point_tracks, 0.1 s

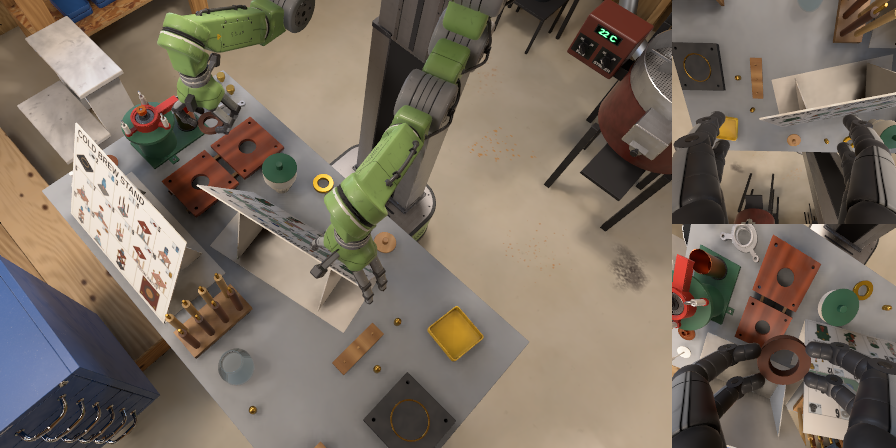R -287 -232 1105, -4 43 90, 96 28 -9, 43, tips 18 -30 131, 18 29 131, -18 29 131, -18 -29 131. L 23 80 931, -2 43 90, -70 -66 29, 126, tips 18 74 147, 18 -74 147, -18 -74 147, -18 74 147. Base. Camera 1188, 3 -43 -90
0: (198.5, 86.2, 0.996)
1: (197.1, 118.4, 1.108)
2: (222.8, 125.6, 1.102)
3: (0.018, -0.030, 0.131)
4: (0.018, 0.029, 0.131)
5: (-0.018, 0.029, 0.131)
6: (-0.018, -0.029, 0.131)
10: (350.2, 240.0, 0.822)
11: (320.9, 239.3, 0.952)
12: (374.2, 290.8, 0.909)
13: (0.018, 0.074, 0.147)
14: (0.018, -0.074, 0.147)
15: (-0.018, -0.074, 0.147)
16: (-0.018, 0.074, 0.147)
base: (0.000, 0.000, 0.000)

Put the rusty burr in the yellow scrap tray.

0: (219.7, 95.4, 0.980)
1: (219.0, 130.0, 1.088)
2: (240.3, 131.5, 1.088)
3: (0.018, -0.024, 0.129)
4: (0.018, 0.020, 0.127)
5: (-0.018, 0.019, 0.127)
6: (-0.018, -0.019, 0.127)
10: (350.4, 240.0, 0.822)
11: (321.0, 239.4, 0.952)
12: (374.3, 290.8, 0.909)
